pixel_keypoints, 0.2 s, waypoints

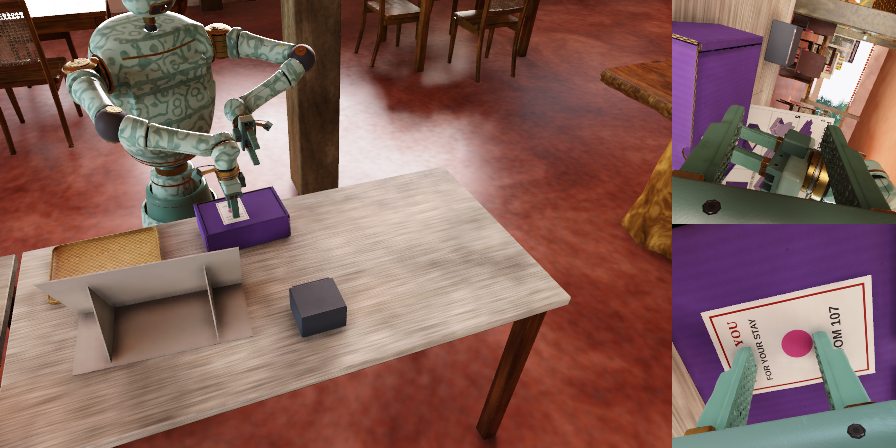R -307 -45 1511, 1 78 62, -40 -57 72, 44. L -251 -220 1582, 37 77 -52, 13 -59 -80, 60. Base. Camera 1020, 1 -77 -63

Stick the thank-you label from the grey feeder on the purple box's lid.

R392424497400485496394465501 L409357500420382500420408500 B500500500
